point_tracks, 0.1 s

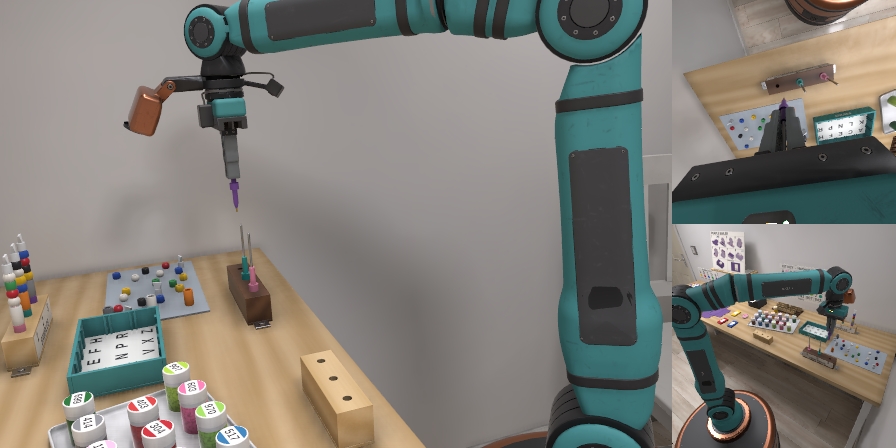R -176 -90 987, 6 97 25, 33 22 -92, 7. Base. Camera 379, -6 -97 -25
0: (223.8, 97.9, 0.957)
1: (230.0, 168.9, 1.000)
2: (232.7, 171.0, 0.975)
base: (0.000, 0.000, 0.000)

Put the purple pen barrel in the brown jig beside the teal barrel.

0: (224.9, 130.5, 0.985)
1: (231.1, 198.5, 1.025)
2: (233.1, 200.7, 1.006)
